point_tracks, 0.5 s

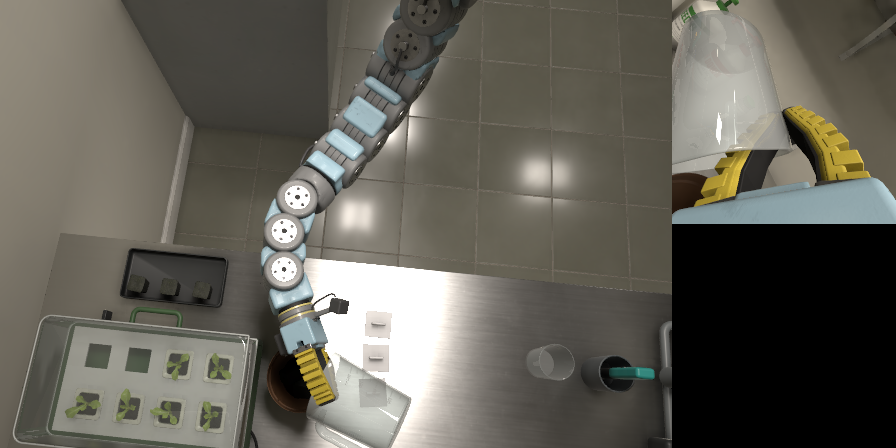R -13 288 885, 36 89 -28, -25 -20 -95, 1. Base. Camera 1185, 1 -27 -96
0: (301.9, 329.8, 0.919)
1: (328.9, 398.4, 0.895)
2: (325.5, 399.8, 0.875)
base: (0.000, 0.000, 0.000)

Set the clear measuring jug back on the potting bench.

0: (322.1, 339.5, 0.877)
1: (346.5, 406.6, 0.890)
2: (347.4, 410.9, 0.869)
